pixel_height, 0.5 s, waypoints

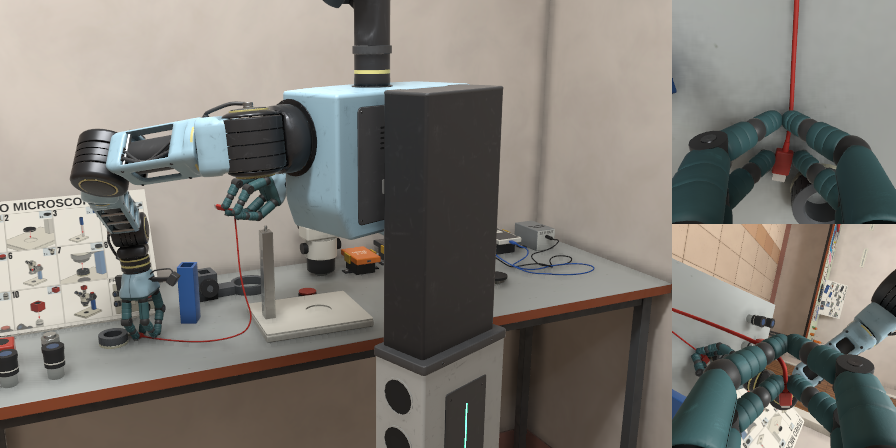R -205 327 1373, -70 40 -59, -22 -91 -34, 0, tips 19 -3 132, 19 8 132, -19 9 131, -19 -7 131. L -407 590 1393, 8 100 -2, -20 0 -98, 0, tips 19 6 131, 19 -9 131, -19 -15 132, -19 15 132. Base. Camera 607, 0 25 97, 100 1 0

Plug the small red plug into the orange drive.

R234209280t500512494i500482491m500485493r500515492 L146330016500500500500t500493497i500511495m500512496r500487496 B500500500
